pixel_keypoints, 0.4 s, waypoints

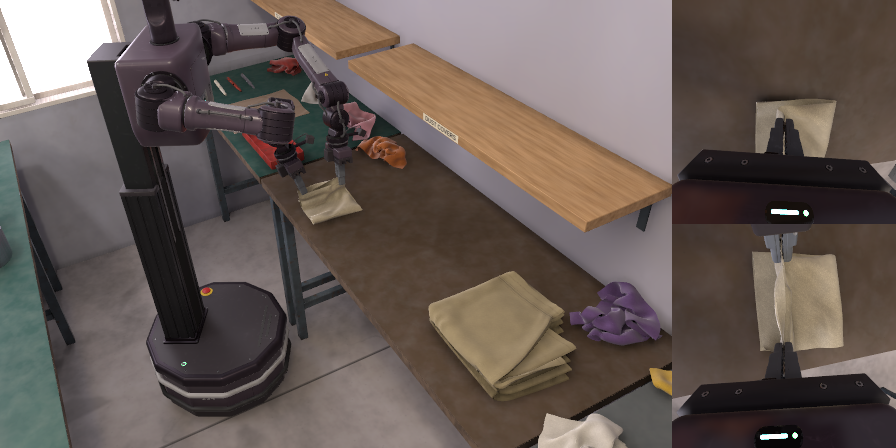R -105 -109 2037, 35 79 50, 38 37 -85, 2. L 16 -141 2068, 8 90 44, 39 38 -84, 2. Base. Camera 1176, -7 -80 -59

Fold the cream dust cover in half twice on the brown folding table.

R450407516464453509465454513 L499386515504439512503438508 B500500500
